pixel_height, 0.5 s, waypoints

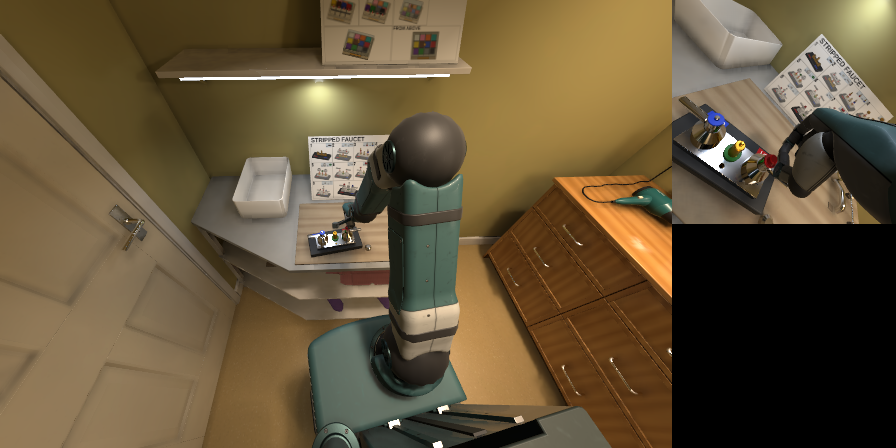R 48 687 542, 0 100 0, -17 0 99, 0, tips 17 41 106, 20 50 107, 7 44 64. Base. Head -12 52. Camera 820, 0 78 62, 100 0 0

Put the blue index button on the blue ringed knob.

R347223136500500500501t504518487i504484487m500502497 B500500500
